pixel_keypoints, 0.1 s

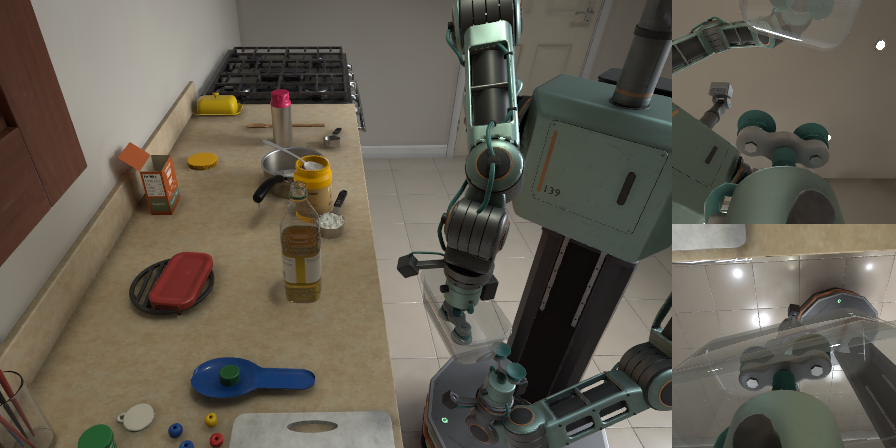R 187 159 734, 0 81 59, -23 -57 79, 0. L 302 237 817, 0 -81 -59, 25 57 -78, 40. Camera 719, 0 -82 -58

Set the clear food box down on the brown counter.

R593553481585648483580634483 L656762504679723505660682504
